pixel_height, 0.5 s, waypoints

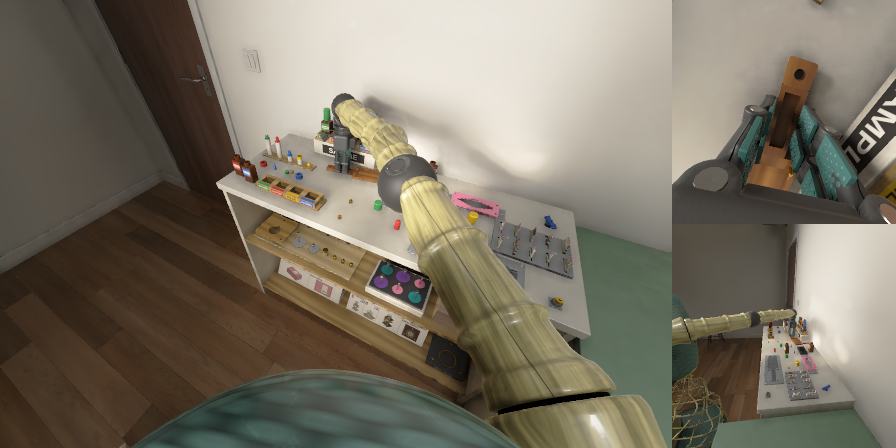R 27 566 886, 0 100 1, 32 -1 95, 27. Base. Head 10 45. Camera 592, 0 71 70, 100 0 0

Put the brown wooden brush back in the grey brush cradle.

R355153118500543500492 B500500500
